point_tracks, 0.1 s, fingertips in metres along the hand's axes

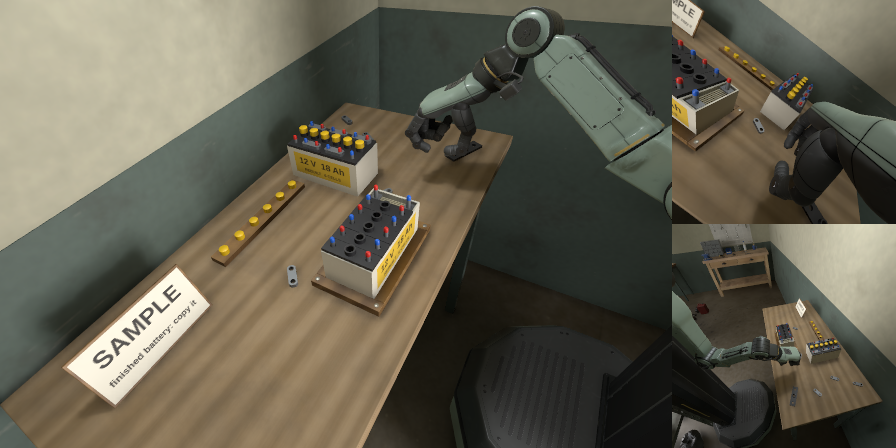R 210 -147 765, 6 76 65, -90 -24 37, 13, tips 22 34 129, 23 79 130, 8 53 89, -13 49 80. Base. Camera 539, -9 -71 -70
0: (443.6, 95.7, 0.688)
1: (443.9, 153.8, 0.759)
2: (428.0, 151.0, 0.771)
3 thumb: (0.022, 0.034, 0.129)
4 index: (0.023, 0.079, 0.130)
5 middle: (0.008, 0.053, 0.089)
6 ring: (-0.013, 0.049, 0.080)
base: (0.000, 0.000, 0.000)

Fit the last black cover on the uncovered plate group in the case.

0: (452.2, 93.3, 0.720)
1: (452.5, 148.2, 0.795)
2: (436.8, 146.8, 0.804)
5 middle: (0.008, 0.052, 0.089)
